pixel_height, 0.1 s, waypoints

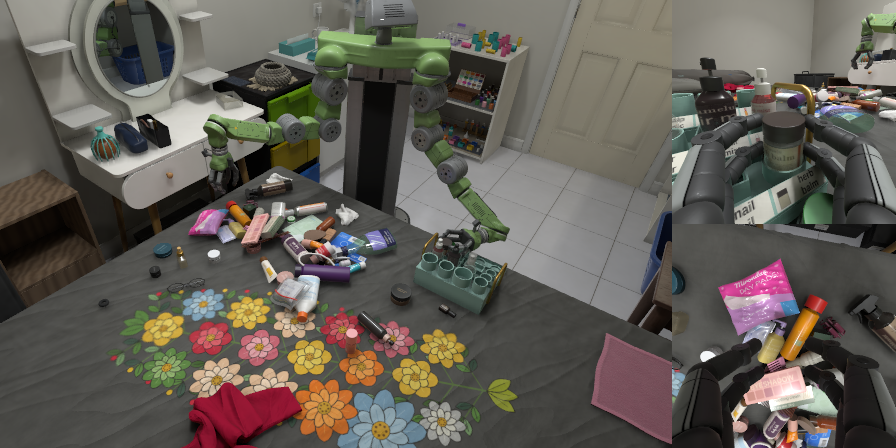R -408 968 1459, 0 100 0, 45 0 89, 47, tips 19 -32 146, 18 31 146, -18 32 147, -18 -32 146. L 453 1083 1260, -92 -2 -40, -40 4 92, 42, tips 18 28 146, 18 -30 147, -18 -28 147, -18 28 146. Base. Camera 1163, 2 62 79, 100 -3 0

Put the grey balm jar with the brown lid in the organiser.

R224185194501500500500t500500500i500500500m500500500r500500500 L445245079501500500510t500506500i500495500m500495500r500506500 B500500500
